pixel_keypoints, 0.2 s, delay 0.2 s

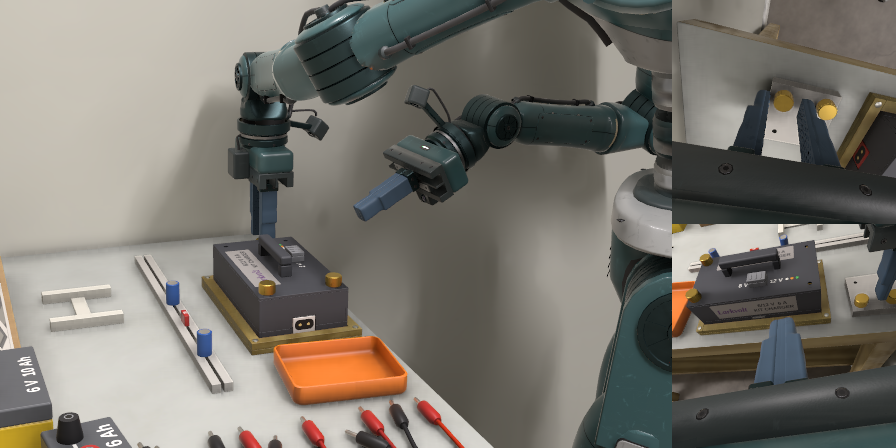R 38 -19 1230, -79 55 -26, -48 -29 83, 0. L -99 8 1333, -3 95 31, 37 30 -88, 26. Base. Camera 451, 3 -95 -30

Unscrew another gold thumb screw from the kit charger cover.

R602399500534480498524472501 L428311486426451485428436488
